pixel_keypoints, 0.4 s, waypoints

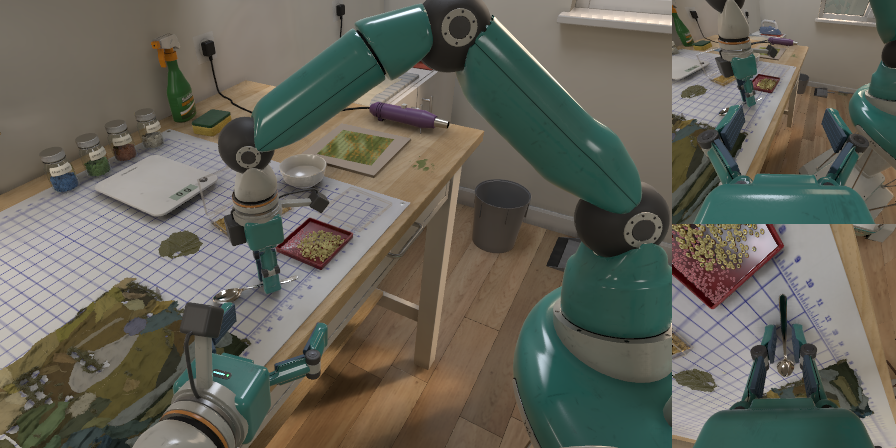R -107 85 741, 4 80 60, 41 53 -74, 20. L -65 105 506, 31 -43 85, 95 15 -27, 96. Camera 527, -4 -80 -60

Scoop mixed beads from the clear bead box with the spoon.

R441483518429568502437591502 L381767500489660500392627501
